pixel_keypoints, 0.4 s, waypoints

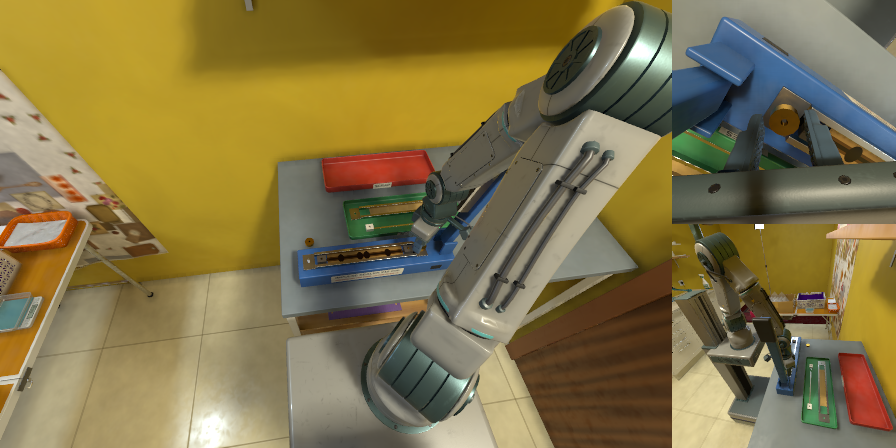R 233 52 788, 0 59 81, -69 58 -42, 36. Base. Head -8 54. Camera 760, 0 -59 -81

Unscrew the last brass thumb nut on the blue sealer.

R596488500595528484574527517 B500500500 E501498
